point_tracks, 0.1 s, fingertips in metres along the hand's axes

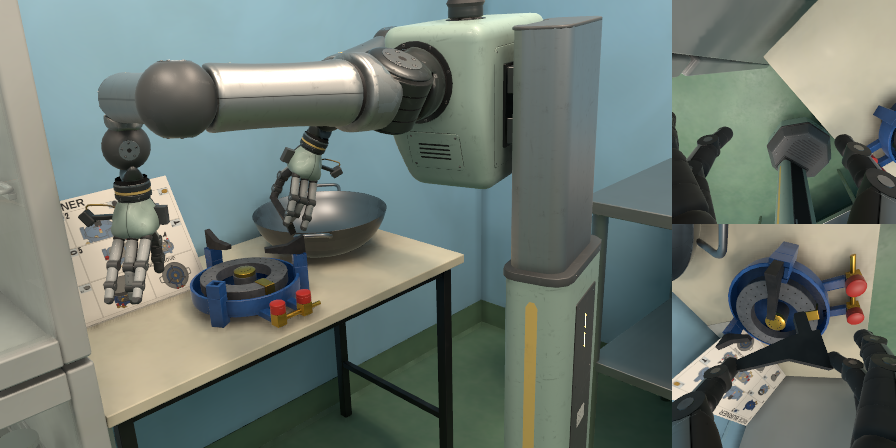R -119 -42 1531, -44 84 31, 41 49 -77, 91, tips 0 -56 146, 23 78 145, 0 52 147, -23 78 145. L -328 95 1169, 5 95 32, 9 -32 94, 108, tips 0 64 145, 23 -102 129, 0 -62 147, -23 -103 129. Base. Camera 684, -7 -94 -32
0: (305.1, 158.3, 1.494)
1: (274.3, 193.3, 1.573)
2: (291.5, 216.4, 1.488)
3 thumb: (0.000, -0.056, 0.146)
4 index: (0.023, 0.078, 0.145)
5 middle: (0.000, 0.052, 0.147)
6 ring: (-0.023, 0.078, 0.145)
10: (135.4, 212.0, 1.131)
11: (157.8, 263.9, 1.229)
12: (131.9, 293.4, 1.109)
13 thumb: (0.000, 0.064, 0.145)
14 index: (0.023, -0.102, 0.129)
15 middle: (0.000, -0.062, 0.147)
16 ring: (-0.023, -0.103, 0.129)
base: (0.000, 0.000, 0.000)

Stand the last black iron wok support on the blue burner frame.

0: (288.6, 175.6, 1.477)
1: (260.3, 210.5, 1.555)
2: (262.2, 228.5, 1.470)
3 thumb: (0.000, -0.031, 0.144)
5 middle: (0.000, 0.012, 0.141)
6 ring: (-0.023, 0.079, 0.144)
10: (135.6, 211.9, 1.131)
11: (157.9, 263.8, 1.229)
12: (132.1, 293.3, 1.109)
13 thumb: (0.000, 0.063, 0.145)
15 middle: (0.000, -0.061, 0.146)
16 ring: (-0.023, -0.102, 0.129)
